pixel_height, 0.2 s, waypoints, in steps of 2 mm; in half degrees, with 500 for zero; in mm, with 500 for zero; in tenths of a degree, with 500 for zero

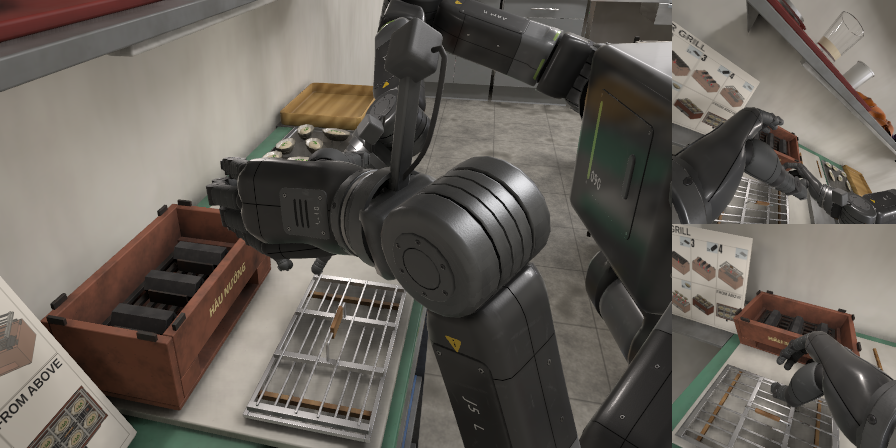R -50 400 615, -13 87 -47, -97 -1 25, 29, tips 15 25 124, 24 69 125, 6 68 126, -10 40 66, -22 39 60. L -39 194 454, -2 23 97, 100 -8 4, 96, tips 15 12 123, 21 -106 124, 4 -106 125, -13 -107 122, -28 -104 102. Base. Camera 1397, -1 49 87, 100 1 0

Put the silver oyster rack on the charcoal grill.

R329283483491500501495t500503500i500497500m500498500r500500500l501500499 L294165601m500500500 B500500500
